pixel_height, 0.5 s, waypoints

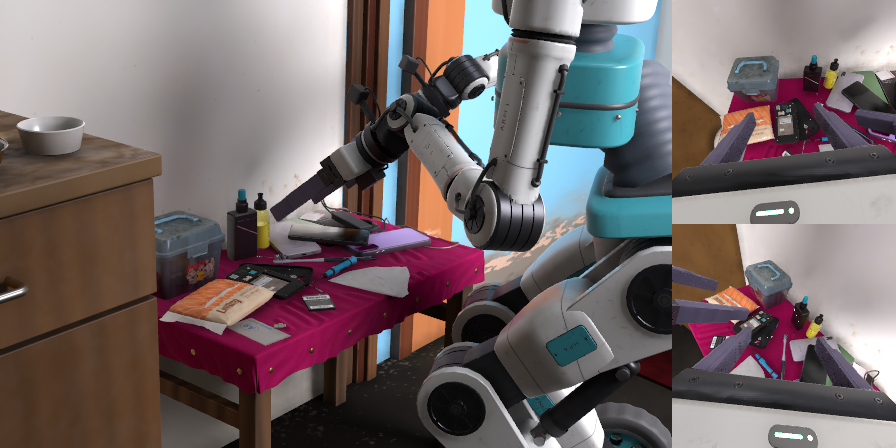R 26 531 1854, -78 61 -10, -13 0 99, 110. L -47 548 1713, -66 64 39, 51 0 86, 100. Base. Camera 706, 1 32 95, 100 -2 0

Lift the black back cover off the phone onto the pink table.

R342210098 L297246081 B500500500
